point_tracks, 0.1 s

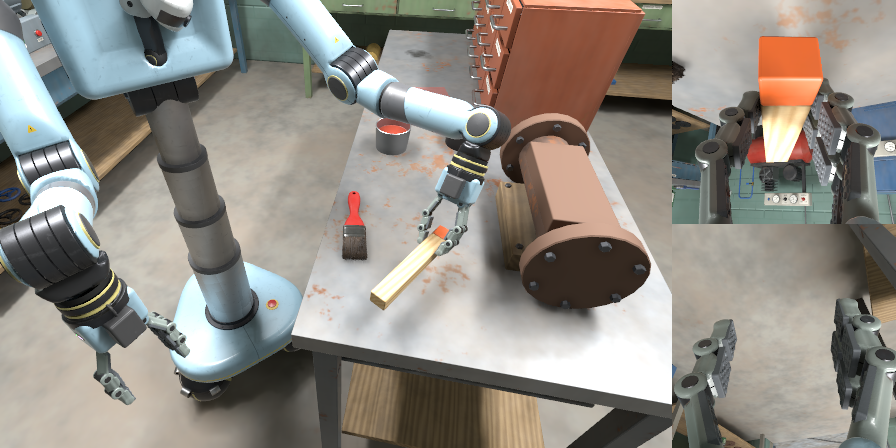R -251 201 532, 16 78 61, 53 -59 61, 68. L 185 39 744, -33 89 31, 75 44 -49, 32. Camera 1480, -1 -72 -69
0: (106.4, 314.1, 0.458)
1: (124.0, 397.2, 0.505)
2: (176.5, 344.4, 0.559)
10: (458.2, 185.6, 0.707)
11: (443.8, 249.9, 0.731)
12: (420.1, 237.2, 0.757)

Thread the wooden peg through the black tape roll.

0: (122.0, 313.8, 0.454)
1: (152.7, 399.7, 0.496)
2: (192.9, 340.7, 0.556)
10: (441.2, 189.9, 0.675)
11: (421.0, 254.7, 0.703)
12: (402.4, 242.5, 0.726)
